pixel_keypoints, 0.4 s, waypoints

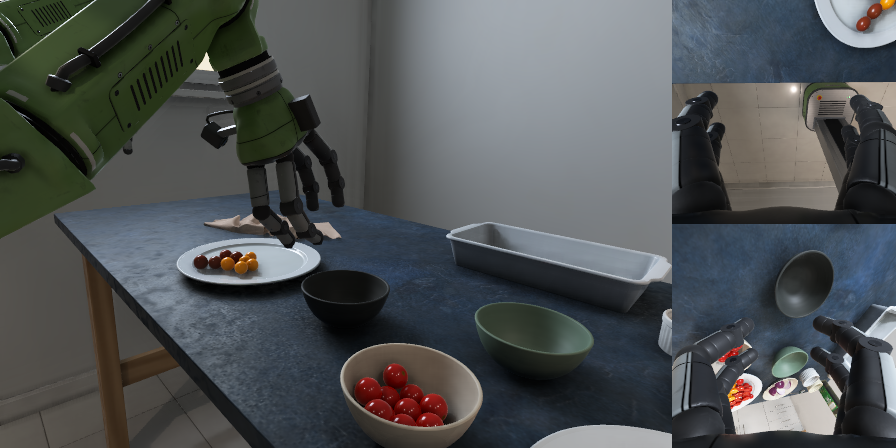R -28 -10 486, 35 81 47, 32 -57 75, 58, tips 19 -37 147, 18 37 147, -18 37 147, -18 -38 147. L -438 -150 783, -3 98 22, 65 18 -74, 126, tips 18 74 147, 18 -74 147, -18 -74 147, -18 74 147. Camera 1189, 3 -97 -24

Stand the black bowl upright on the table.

done
